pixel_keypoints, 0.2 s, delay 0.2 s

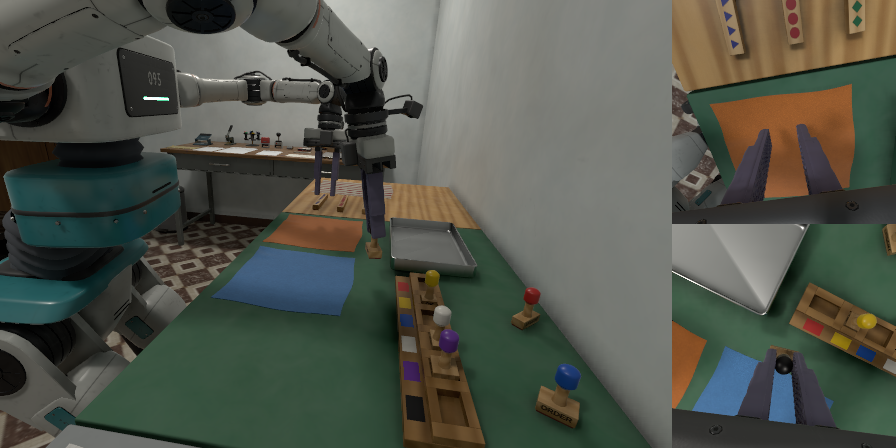R 72 7 604, 12 92 36, 17 34 -92, 19. L -30 -91 928, -8 99 15, 99 10 -14, 32. Base. Camera 1094, 5 -94 -34

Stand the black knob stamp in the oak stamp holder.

R550375340554488338557494362 L491384500 B500500500
